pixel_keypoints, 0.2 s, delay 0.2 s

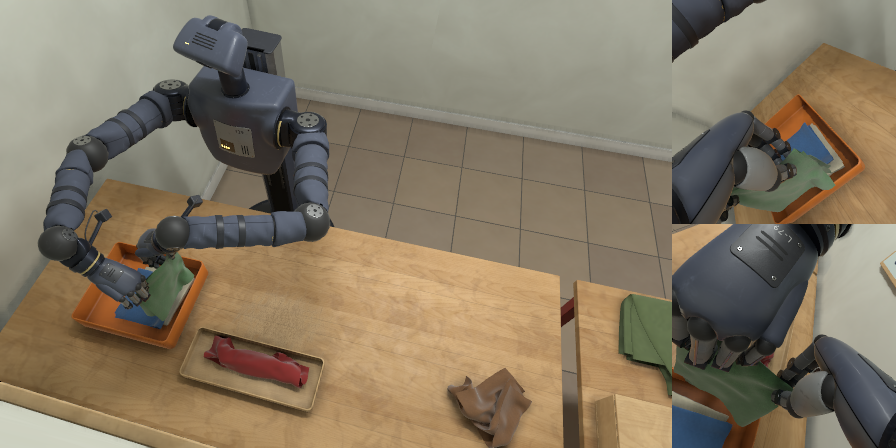R -475 165 1036, 1 53 85, 93 32 -21, 0, tips 14 37 125, 21 51 126, 4 52 126, -13 47 122, -28 49 110. L -432 78 1091, 1 53 85, 93 31 -21, 0, tips 15 -39 125, 22 -55 125, 3 -51 127, -12 -47 122, -27 -49 110. Base. Camera 1219, -1 -53 -85

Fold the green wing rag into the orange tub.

R285567500302596501311602499t502519493i499488496m501495498r500500500l500501500 L315508500t501483493i499507497m502507496r500501500l500500500 B500500500
